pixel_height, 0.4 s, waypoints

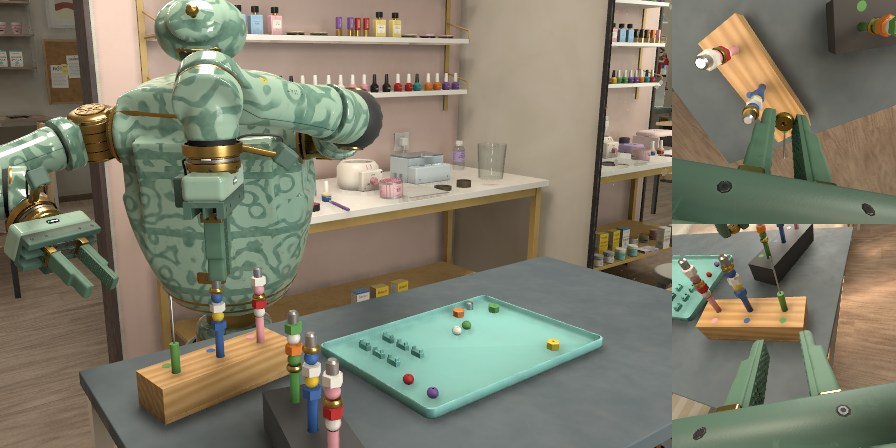R -319 268 810, 73 50 -46, -53 -1 -85, 30. L -143 230 749, 0 100 2, -6 2 -100, 17. Base. Camera 410, 0 23 97, 100 1 0

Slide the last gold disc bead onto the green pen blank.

R096282142 L167260192500479501483 B500500500
